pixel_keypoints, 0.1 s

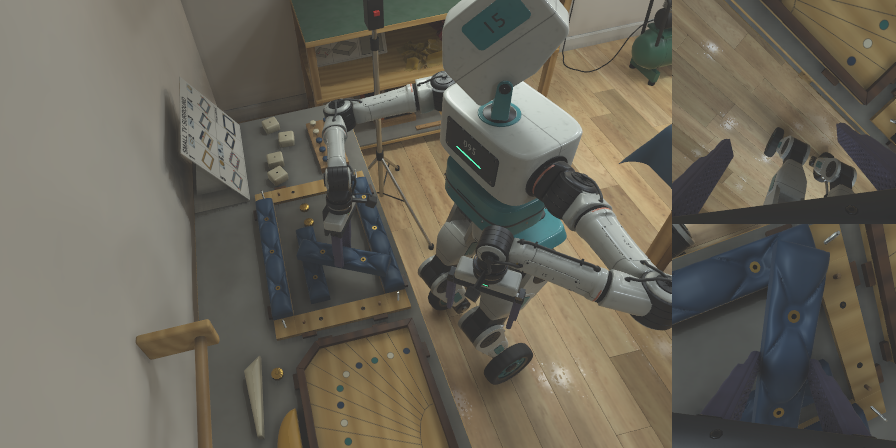R 20 86 1423, 6 77 63, -32 62 -72, 59. L 335 205 1178, 10 64 77, -89 -28 35, 128. Base. Camera 1242, -10 -64 -76

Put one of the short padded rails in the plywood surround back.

R499502494504540491504564492 L648588500 B500500500
